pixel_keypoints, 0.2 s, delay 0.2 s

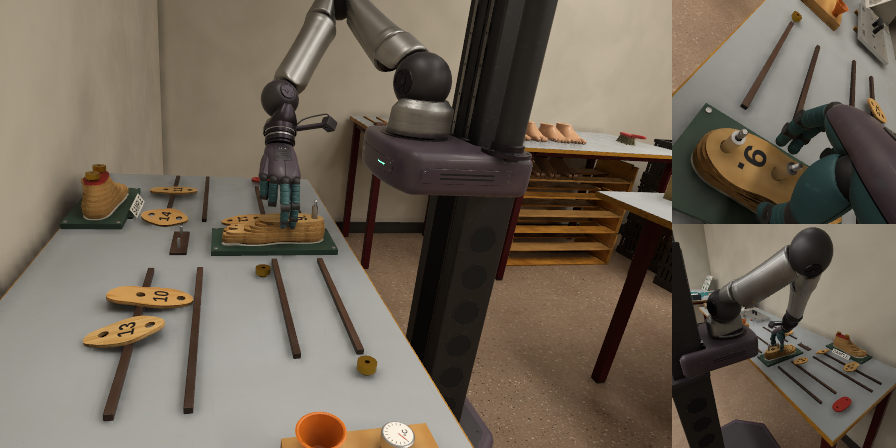R -98 -18 909, -10 93 36, 19 37 -91, 57, tips 15 11 125, 24 83 126, 6 83 125, -10 40 66, -21 40 59. Base. Camera 378, 10 -93 -35

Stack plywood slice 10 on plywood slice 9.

R446352451441438458444458446t500496500i500504500m500504500r500500500l500499501
